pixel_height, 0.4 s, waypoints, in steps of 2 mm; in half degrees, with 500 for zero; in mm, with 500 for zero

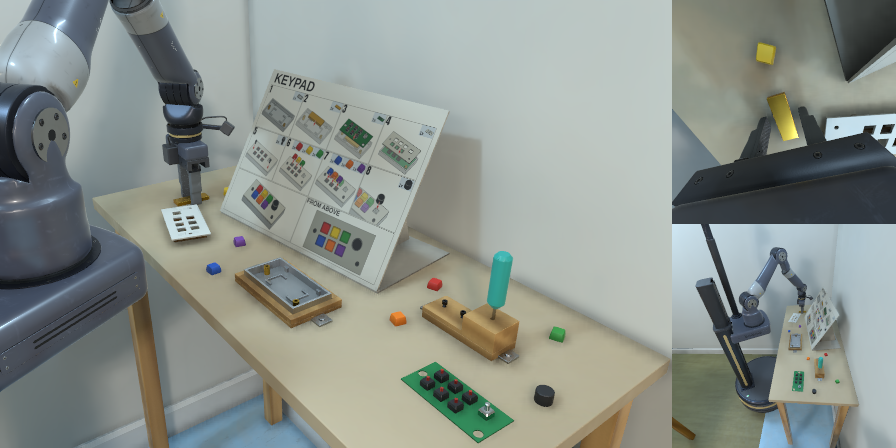R -294 493 1171, 0 100 -1, 57 0 -82, 42. Camera 1308, 1 43 90, 100 -1 0

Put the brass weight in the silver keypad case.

R190194407500500500490
